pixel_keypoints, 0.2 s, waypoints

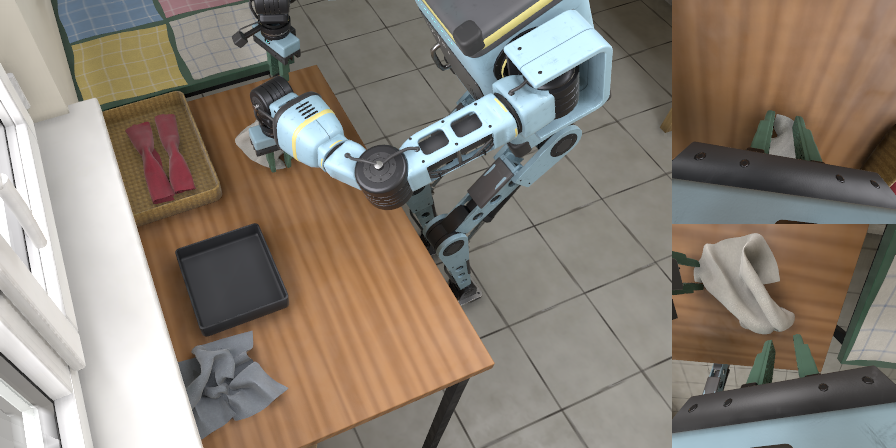R -132 -351 1488, 0 57 82, -67 -61 42, 27. L -128 -138 1469, 0 56 83, -92 32 -22, 26. Base. Camera 1148, 0 -56 -83

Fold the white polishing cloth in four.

R439212500 L440357500436413501451405500
